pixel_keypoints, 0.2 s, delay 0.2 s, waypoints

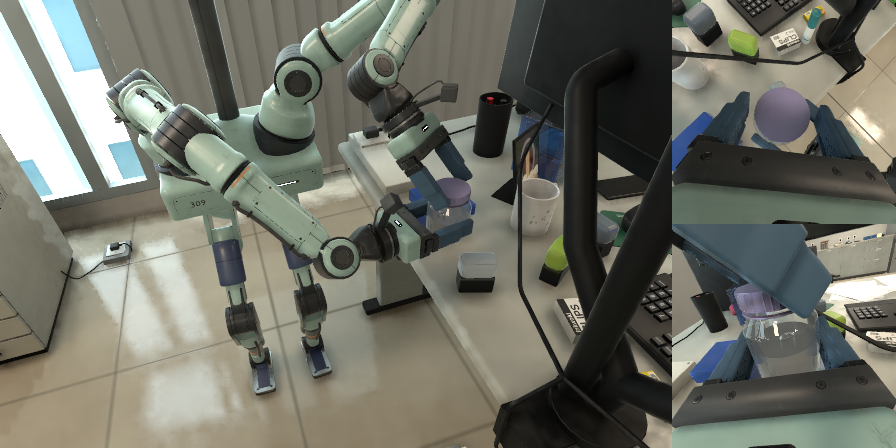R 201 -16 758, 90 -32 30, 43 54 -72, 72. L 192 -60 719, 60 79 13, -58 55 -61, 80. Camera 619, -7 -78 -63

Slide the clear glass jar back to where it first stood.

R554518499599467494627504504 L572357500603462512622429489
